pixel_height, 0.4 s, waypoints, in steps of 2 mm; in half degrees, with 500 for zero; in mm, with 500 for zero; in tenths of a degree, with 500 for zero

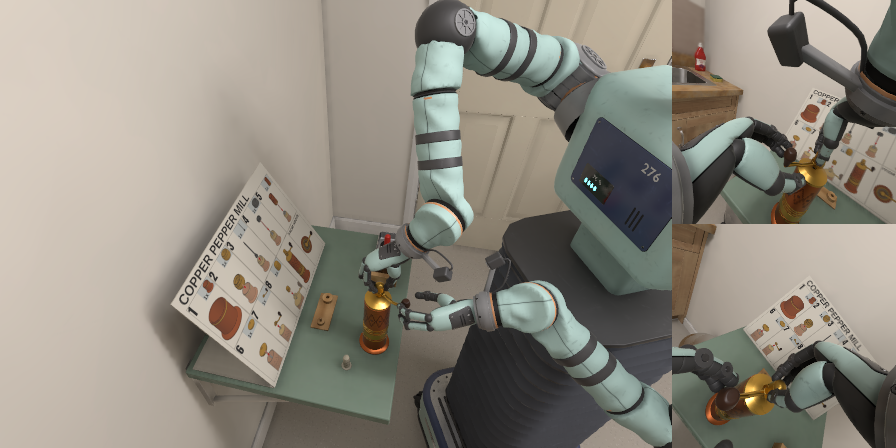R 63 631 464, 1 100 0, -100 1 9, 10, tips 12 27 105, 20 48 105, 4 51 106. L 119 625 420, -58 47 67, 75 0 66, 33, tips 13 -17 105, 20 -62 105, 5 -62 105. Base. Camera 1686, -2 70 71, 100 3 0

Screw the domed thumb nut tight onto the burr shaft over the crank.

R378285528500533500490t504524490i498491496m500486493 L411302530500500499499t500500500i499502500m500499499 B501500500
